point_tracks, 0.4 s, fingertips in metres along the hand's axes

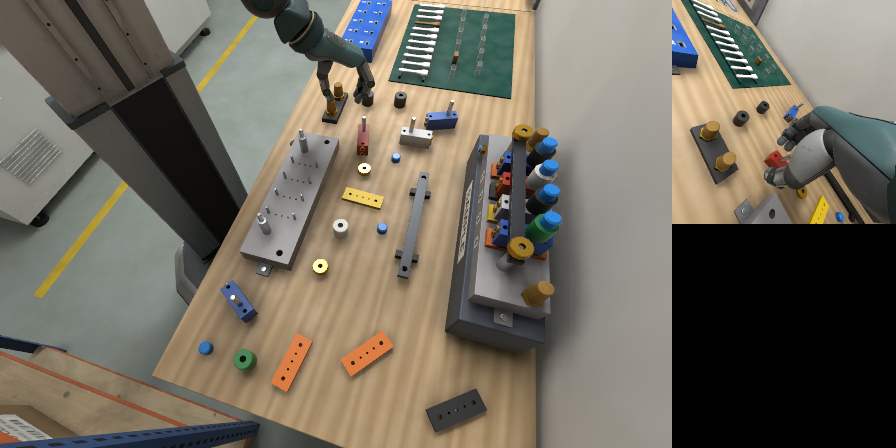R 16 -262 648, 5 51 86, 99 -10 1, 39, tips 15 20 125, 21 74 126, 4 74 125. Base. Camera 524, -5 -50 -86
0: (341.1, 33.7, 0.545)
1: (328.5, 95.3, 0.648)
2: (357.4, 92.4, 0.649)
3 thumb: (0.015, 0.020, 0.125)
4 index: (0.021, 0.074, 0.126)
5 middle: (0.004, 0.074, 0.125)
base: (0.000, 0.000, 0.000)

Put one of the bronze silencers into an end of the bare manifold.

0: (335.7, 21.4, 0.609)
1: (327.9, 80.3, 0.710)
2: (348.6, 75.0, 0.715)
3 thumb: (0.015, 0.022, 0.124)
4 index: (0.021, 0.072, 0.125)
5 middle: (0.004, 0.071, 0.125)
